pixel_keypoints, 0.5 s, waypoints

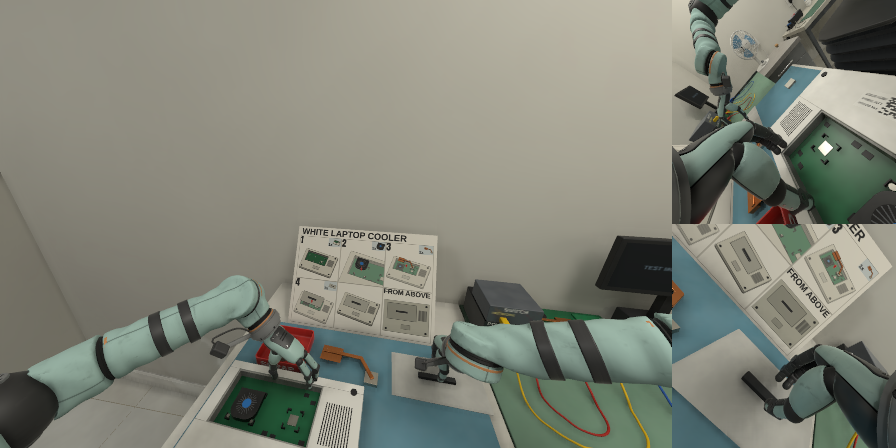R 230 325 525, 1 93 37, 22 -36 91, 24, tips 13 21 104, 18 58 105, 3 57 105. L -90 317 483, 2 94 35, -97 -7 22, 64, tips 13 -1 105, 17 -77 105, 3 -78 106. Base. Camera 541, -1 -93 -36

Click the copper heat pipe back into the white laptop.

R610654499603727505601704494t500500500i500500500m500501500 L523646555502705552544717551i500500500m500500500 B500500500
